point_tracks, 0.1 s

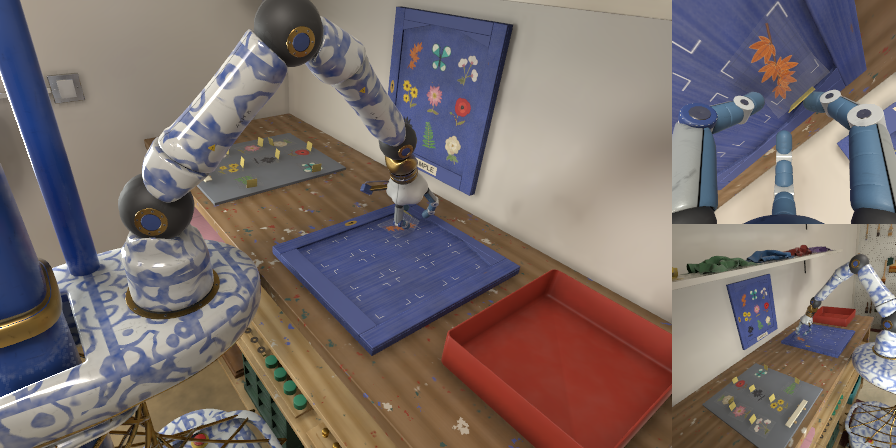R 184 -23 1052, 25 56 79, 54 -76 36, 44, tips 0 -30 147, 26 15 147, -26 15 147. Base. Camera 593, 3 -85 -53
0: (405.1, 182.1, 0.957)
1: (404.9, 223.6, 1.040)
2: (417.4, 203.6, 1.064)
3: (0.000, -0.030, 0.147)
4: (0.026, 0.015, 0.147)
5: (-0.026, 0.015, 0.147)
base: (0.000, 0.000, 0.000)

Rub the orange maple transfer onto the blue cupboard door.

0: (410.5, 181.1, 0.953)
1: (405.4, 224.2, 1.034)
2: (415.7, 204.5, 1.064)
3: (0.000, -0.031, 0.146)
4: (0.026, 0.015, 0.146)
5: (-0.026, 0.015, 0.146)
